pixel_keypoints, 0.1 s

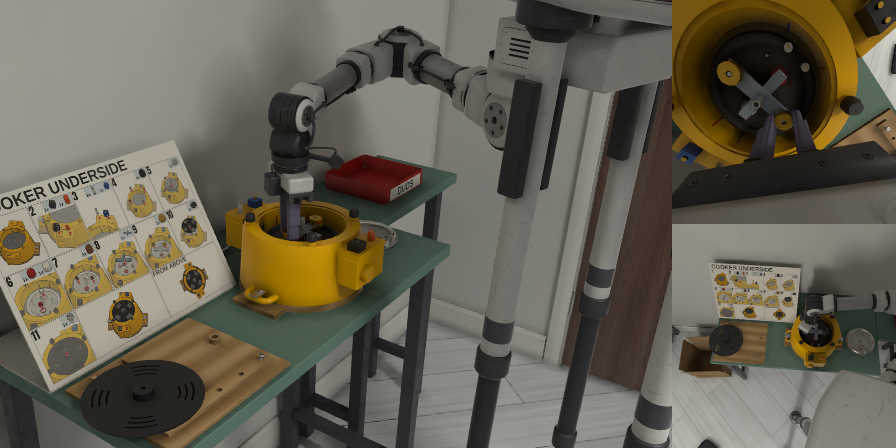R -87 10 1350, -4 91 41, 41 39 -83, 23. Base. Camera 1447, 4 -91 -41

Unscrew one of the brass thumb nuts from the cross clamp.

R454416500445498504460515497 B500500500
